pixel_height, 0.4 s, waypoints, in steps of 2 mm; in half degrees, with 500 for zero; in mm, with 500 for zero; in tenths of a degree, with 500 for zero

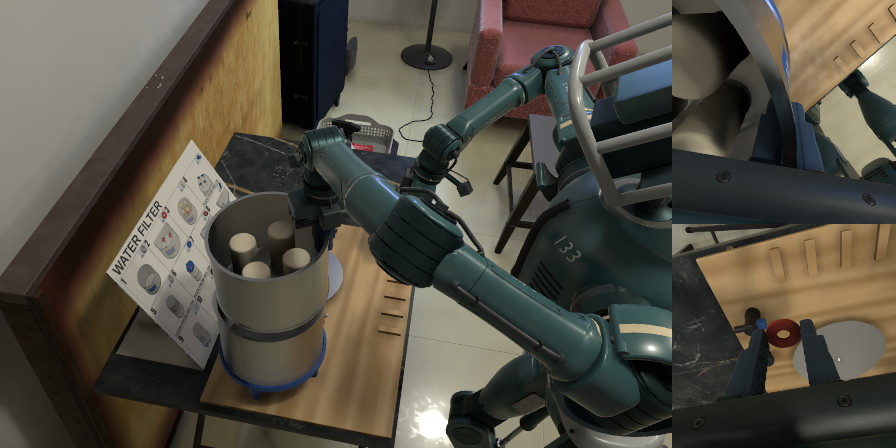R 191 907 998, -21 98 4, -18 0 -98, 29. L 3 759 755, 2 100 2, 94 -3 34, 7. Base. Camera 1836, 2 69 73, 100 -3 0

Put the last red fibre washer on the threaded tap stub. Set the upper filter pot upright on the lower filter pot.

R407214464500500500471 L322243538496502507494 B500500500
